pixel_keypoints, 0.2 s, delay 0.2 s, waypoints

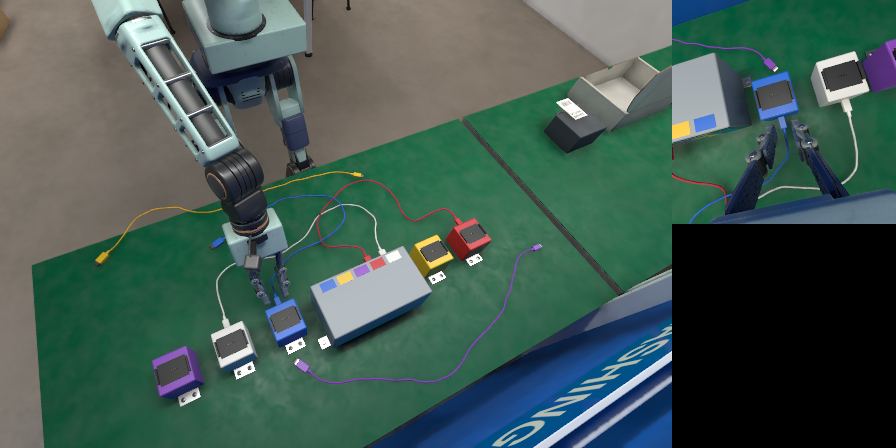R -128 138 722, 10 76 65, -90 34 -26, 27. Base. Camera 764, 5 -51 -86

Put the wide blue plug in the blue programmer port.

R416498500438562494416569501 B500500500
